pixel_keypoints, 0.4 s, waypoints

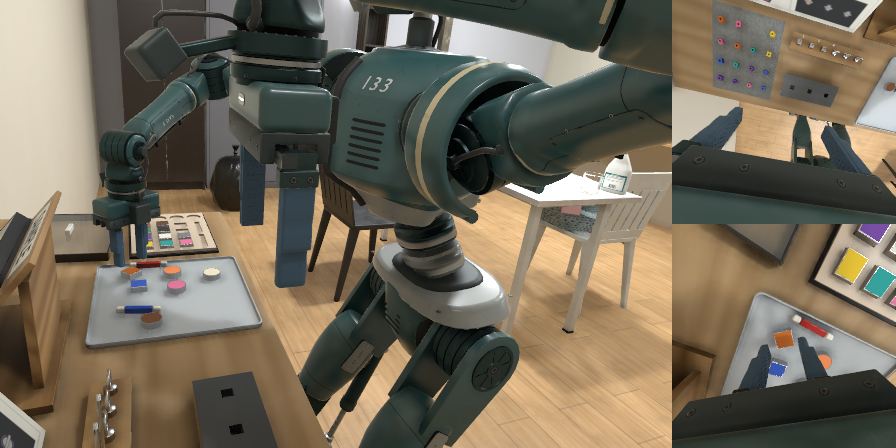R -394 61 915, -9 94 34, 50 -25 83, 39. L -54 10 382, -9 93 34, -37 -35 86, 110. Base. Camera 455, 9 -93 -34

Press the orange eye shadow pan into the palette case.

R292475510283570510309555509 L439286500
